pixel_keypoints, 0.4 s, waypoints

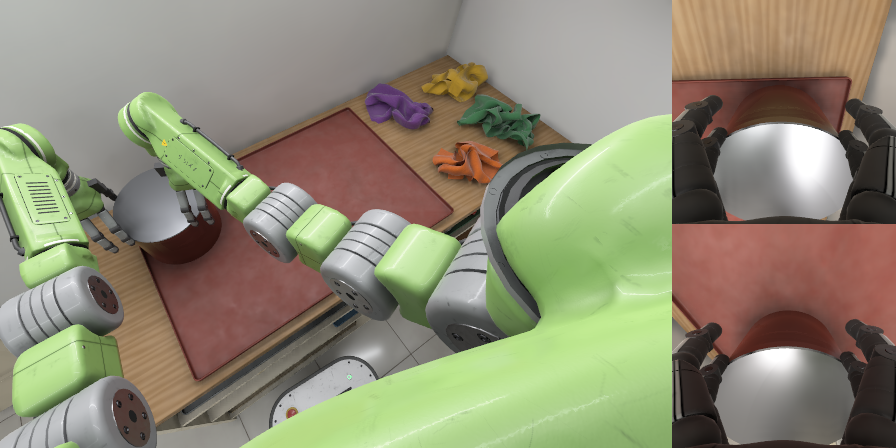R -326 -67 772, -1 45 90, 14 89 -44, 120, tips 18 -68 147, 18 68 146, -18 69 146, -18 -69 146. L -523 -6 735, -2 44 90, -53 -76 36, 120, tips 18 68 146, 18 -68 147, -18 -69 147, -18 69 146. Base. Head -30 60. Camera 791, 0 -50 -87

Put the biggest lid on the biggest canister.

R346412506368427503365493501t500500500i500500500m500492503r500511503 L244452509273461510288530499i500500500m500514502r500480504 B500500500
